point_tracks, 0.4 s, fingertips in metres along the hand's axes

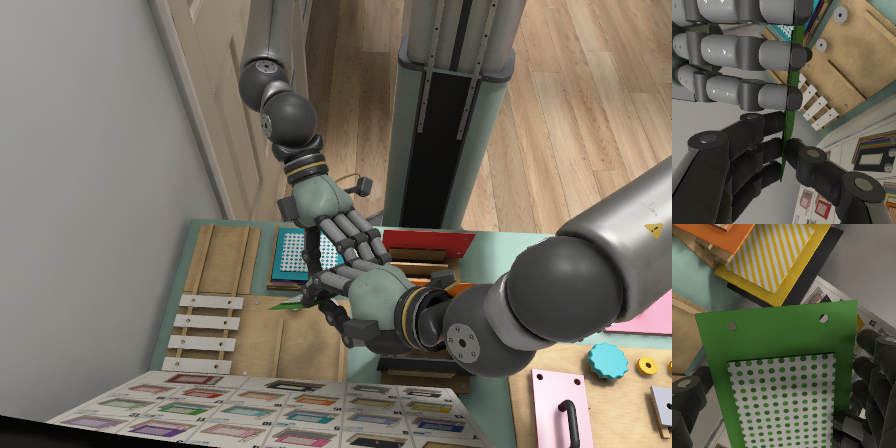R 11 77 682, 33 95 -1, 55 -20 -81, 110, tips 0 -65 146, 23 64 147, 0 63 147, -23 64 148. L -10 92 597, -59 2 80, 22 96 14, 0, tips 0 8 144, 23 -6 146, 0 -6 146, -23 -6 146. Base. Camera 783, -2 -58 -82
0: (314.9, 196.8, 0.683)
1: (318.6, 283.4, 0.735)
2: (371.8, 273.5, 0.629)
3 thumb: (0.000, -0.065, 0.146)
4 index: (0.023, 0.064, 0.147)
5 middle: (0.000, 0.063, 0.147)
6 ring: (-0.023, 0.064, 0.148)
10: (395.0, 311.8, 0.501)
11: (328.3, 306.9, 0.599)
12: (324.6, 291.4, 0.596)
13 thumb: (0.000, 0.008, 0.144)
14 index: (0.023, -0.006, 0.146)
15 middle: (0.000, -0.006, 0.146)
16 ring: (-0.023, -0.006, 0.146)
base: (0.000, 0.000, 0.000)

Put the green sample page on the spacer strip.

0: (314.9, 197.2, 0.682)
1: (322.1, 283.1, 0.726)
2: (367.3, 274.8, 0.636)
3 thumb: (0.000, -0.056, 0.147)
4 index: (0.023, 0.059, 0.148)
5 middle: (0.000, 0.057, 0.148)
6 ring: (-0.023, 0.059, 0.148)
10: (395.1, 312.7, 0.501)
11: (328.4, 307.7, 0.599)
12: (324.7, 292.1, 0.596)
13 thumb: (0.000, -0.007, 0.136)
14 index: (0.023, 0.002, 0.142)
15 middle: (0.000, 0.004, 0.142)
16 ring: (-0.023, 0.001, 0.143)
